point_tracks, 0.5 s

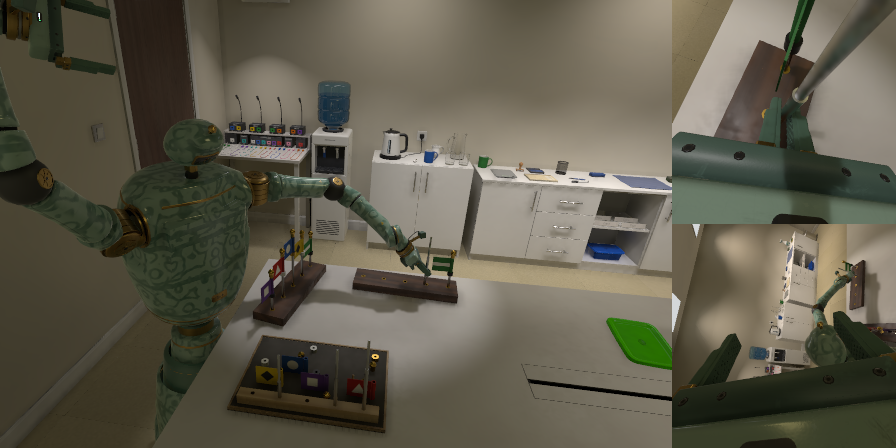R -450 -358 797, 75 -3 66, 16 98 -14, 110. L 357 188 1596, 68 68 27, -4 40 -92, 9. Base. Camera 901, 3 -92 -40
0: (27.5, 21.6, 0.718)
1: (101.6, 9.4, 0.806)
2: (107.0, 70.5, 0.788)
10: (406.9, 250.7, 1.564)
11: (426.9, 273.0, 1.583)
12: (425.7, 269.3, 1.609)
base: (0.000, 0.000, 0.000)

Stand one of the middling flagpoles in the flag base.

0: (27.3, 21.6, 0.718)
1: (101.4, 9.5, 0.805)
2: (106.8, 70.6, 0.788)
10: (408.7, 251.3, 1.582)
11: (428.5, 272.6, 1.605)
12: (427.7, 270.0, 1.623)
